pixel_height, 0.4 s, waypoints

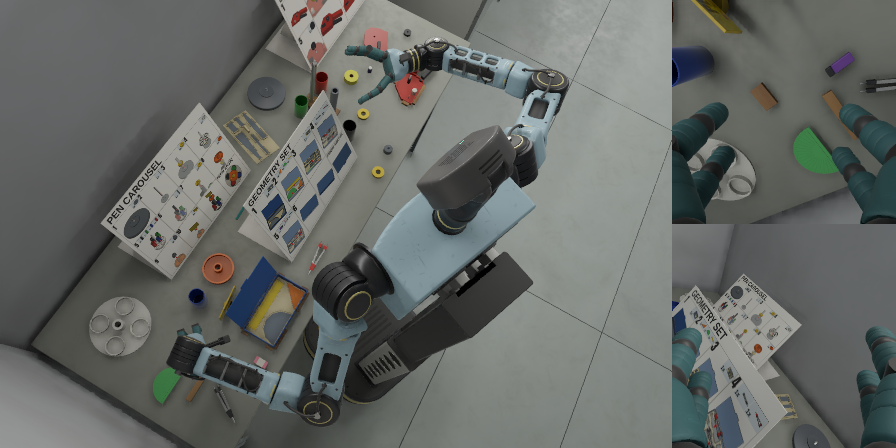R 166 1167 848, -95 8 -31, -31 -41 86, 112, tips 19 -66 131, 19 66 131, -19 66 131, -19 -66 131. L -224 1413 164, -6 99 15, 36 16 -92, 78, tips 18 47 131, 19 -47 131, -19 -47 131, -19 46 131. Base. Camera 1560, 9 93 34, 100 -9 0

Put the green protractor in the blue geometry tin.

R356074393500500500500 L162375103487436492501t500500500i500500500m500500500r500500500 B500500500
